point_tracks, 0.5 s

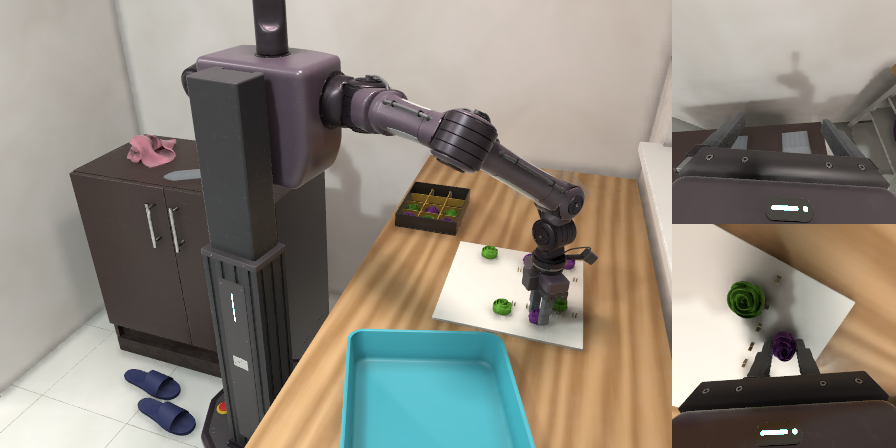R 449 199 1241, 2 88 48, 15 47 -87, 33. L -163 -398 1932, 24 23 94, 88 35 -31, 110. Base. Camera 809, -2 -88 -48
0: (546.2, 267.3, 1.183)
1: (532.3, 305.7, 1.264)
2: (543.4, 320.2, 1.218)
10: (275.8, 91.8, 1.819)
11: (303.9, 112.9, 1.912)
12: (271.6, 102.0, 1.952)
base: (0.000, 0.000, 0.000)

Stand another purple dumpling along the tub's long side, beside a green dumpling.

0: (547.9, 245.3, 1.170)
1: (533.8, 285.7, 1.249)
2: (544.9, 299.2, 1.205)
10: (275.9, 91.8, 1.818)
11: (304.0, 112.9, 1.912)
12: (271.6, 102.0, 1.952)
